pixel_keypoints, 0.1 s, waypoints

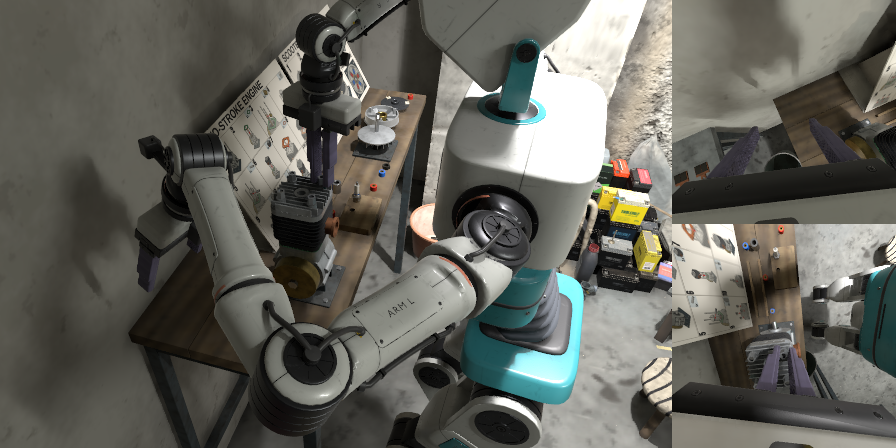R -25 -87 980, -1 76 65, 84 35 -40, 16. L -262 61 845, -36 54 76, 54 -54 64, 93. Base. Camera 824, 0 -76 -65

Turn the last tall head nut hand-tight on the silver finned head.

R486343500476424501495434499 L347494500361526500310588500 B500500499
